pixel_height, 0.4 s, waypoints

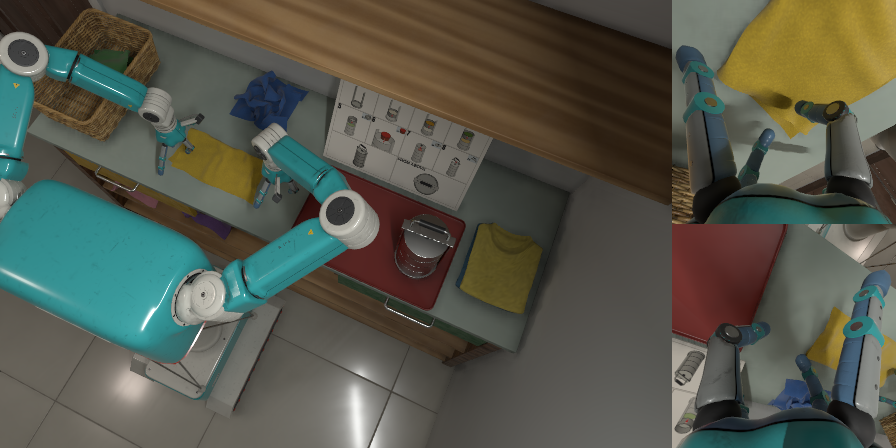R -146 1202 554, 1 100 0, -72 0 69, 44, tips 0 -29 123, 92 0 112, 0 29 124, -93 0 111. L -461 1296 712, -1 100 -1, 91 1 -42, 36, tips 0 25 123, 92 0 112, 0 -25 123, -97 0 108. Base. Camera 1330, 0 94 34, 100 0 0

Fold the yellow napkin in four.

R282182128t500499500i504500496m500500500r498500498 L181152012500504500500t500500500i504500496m500500500r500500500
